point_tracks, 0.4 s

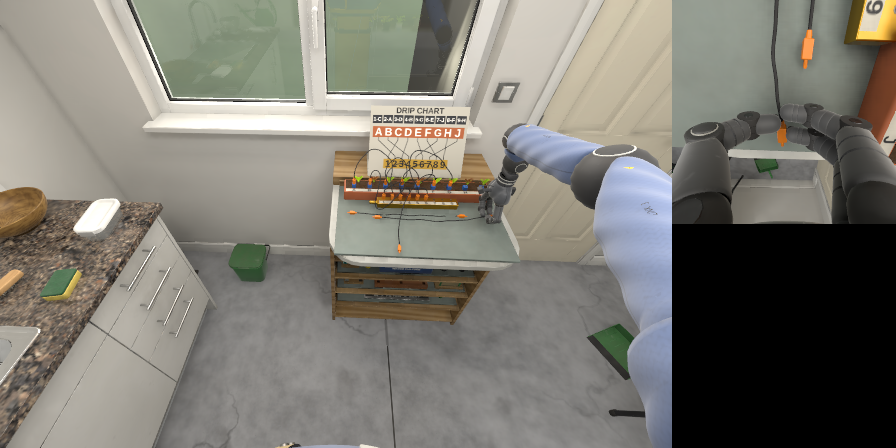R 603 -29 1158, 1 68 73, 7 -73 68, 2, tips 0 -15 158, 15 5 159, -15 13 160. Base. Camera 1712, -1 -68 -73
0: (497.3, 193.3, 1.070)
1: (485.9, 217.8, 1.151)
2: (484.4, 214.0, 1.166)
3: (0.000, -0.015, 0.158)
4: (0.015, 0.005, 0.159)
5: (-0.015, 0.013, 0.160)
base: (0.000, 0.000, 0.000)

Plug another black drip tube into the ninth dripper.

0: (497.5, 192.9, 1.069)
1: (486.0, 217.4, 1.150)
2: (484.5, 213.8, 1.163)
3: (0.000, -0.011, 0.156)
4: (0.015, 0.003, 0.158)
5: (-0.015, 0.008, 0.158)
